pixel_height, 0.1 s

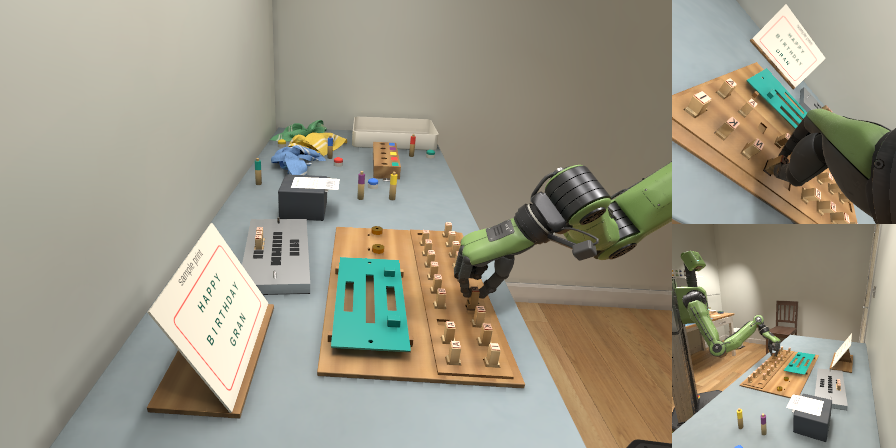R 243 433 674, -3 98 22, -100 -4 6, 1, tips 15 35 124, 16 57 126, 7 44 71, -10 40 63. Base. Camera 482, 1 42 91, 100 -3 0

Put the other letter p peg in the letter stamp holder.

R477274082503496500499t502514495i502487495m500500498r500500497 B500500500
